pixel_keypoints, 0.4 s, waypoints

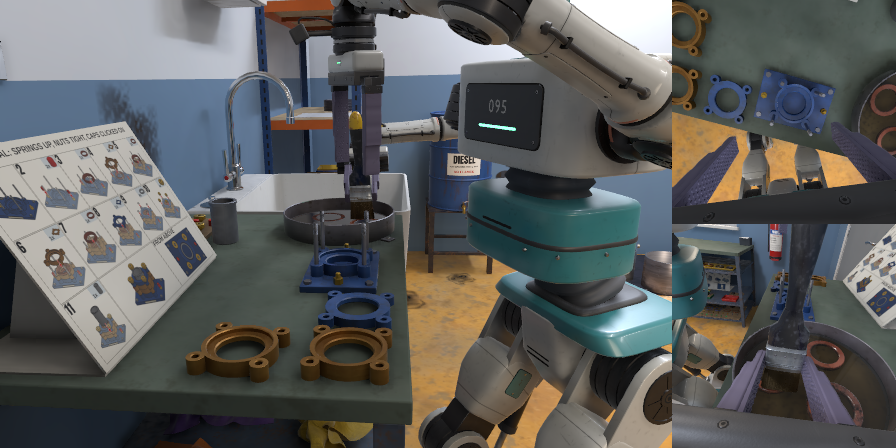R 58 -67 1192, -6 66 -75, -99 4 12, 50. L 32 -103 838, 3 96 27, -30 -25 92, 128. Base. Camera 331, -2 -96 -27

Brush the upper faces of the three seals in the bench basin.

R533412498544457500518455498 L517289499 B500500500
